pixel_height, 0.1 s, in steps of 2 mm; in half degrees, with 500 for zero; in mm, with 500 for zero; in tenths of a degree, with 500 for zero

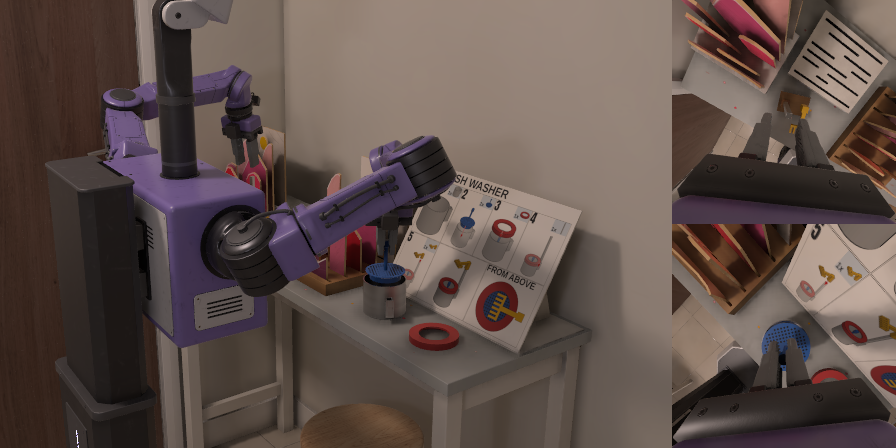R 106 649 1767, -1 95 31, 100 0 5, 12. L -229 589 2256, 10 98 16, 84 0 -54, 35. Base. Camera 1595, 0 32 95, 100 0 0

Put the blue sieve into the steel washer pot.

R384258459500500500489 L246159503 B500500500
